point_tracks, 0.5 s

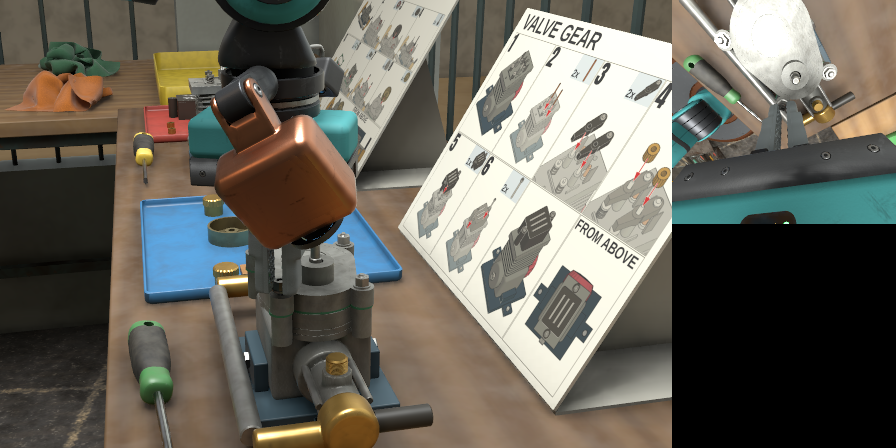R -43 37 634, 0 94 35, 98 6 -16, 9. Camera 373, 0 -94 -35
0: (272.9, 114.3, 0.593)
1: (258.4, 272.3, 0.637)
2: (296.7, 274.9, 0.632)

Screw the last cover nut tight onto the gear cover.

0: (269.1, 115.1, 0.596)
1: (265.1, 269.2, 0.645)
2: (280.7, 277.9, 0.630)
